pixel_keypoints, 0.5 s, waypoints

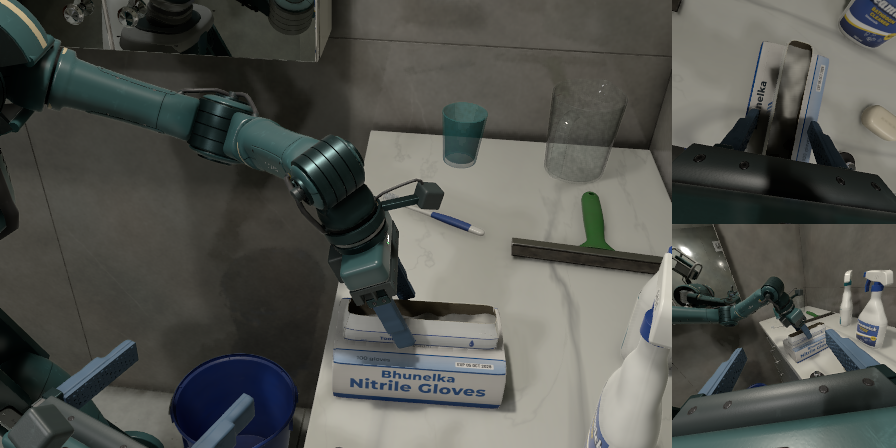R -125 128 576, 51 -45 74, 86 28 -42, 110. L 79 104 848, 42 75 51, -9 59 -80, 69. Camera 677, 0 -81 -59

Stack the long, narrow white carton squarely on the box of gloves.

R226881500 L506425442562585437564509443
